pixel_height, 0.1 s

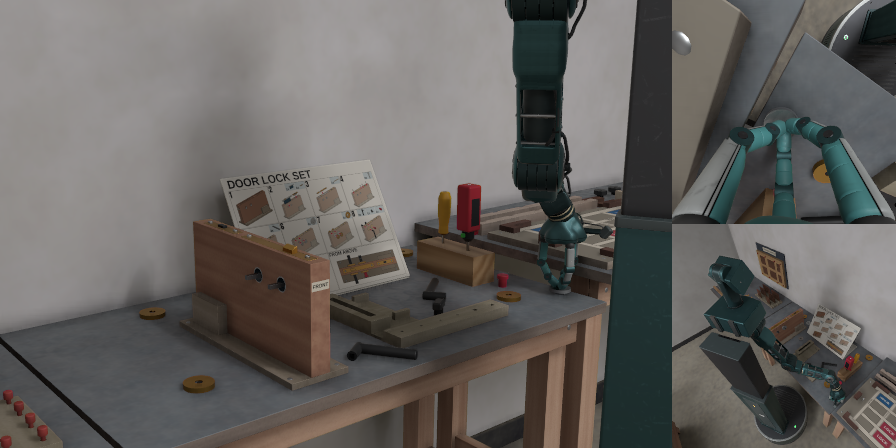R 498 563 1811, 1 100 1, -79 1 -62, 0, tips 0 -5 152, 8 5 153, -9 5 152. Base. Camera 592, 0 23 97, 100 0 0

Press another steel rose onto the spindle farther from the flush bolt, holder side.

R559280029500500500501t500494500i502501499m498501499 B500500500
